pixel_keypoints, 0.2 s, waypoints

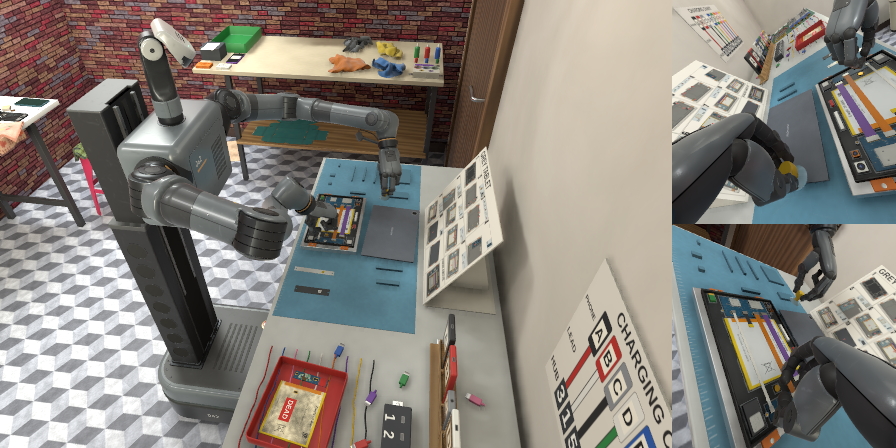R -41 21 1359, 0 76 65, 90 -28 34, 1, tips 17 34 107, 25 59 109, 6 43 74, -13 40 66. L 164 -116 1462, 0 78 62, -18 -61 77, 14, tips 17 -29 124, 25 -59 125, 6 -59 125, -14 -43 56. Base. Camera 950, -1 -76 -65

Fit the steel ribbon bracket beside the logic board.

R483472483480521482488515487t500500500i500500500m500500500r500500500 L550400500547444496548449504t505466486i498521491m500514493r500500500 B500500500
